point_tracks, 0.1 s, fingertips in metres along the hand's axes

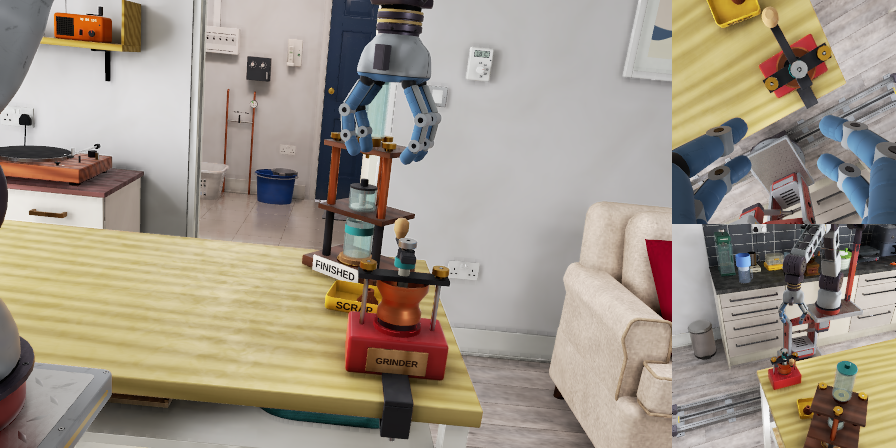R 69 -104 833, -9 96 27, 87 21 -45, 59, tips 18 -38 146, 18 38 147, -18 38 147, -18 -38 147. Base. Camera 454, 10 -96 -26
0: (395.1, 56.4, 0.801)
1: (359.5, 142.7, 0.851)
2: (412.0, 151.3, 0.815)
3 thumb: (0.018, -0.038, 0.146)
4 index: (0.018, 0.038, 0.147)
5 middle: (-0.018, 0.038, 0.147)
6 ring: (-0.018, -0.038, 0.147)
base: (0.000, 0.000, 0.000)

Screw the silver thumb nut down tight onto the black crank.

done
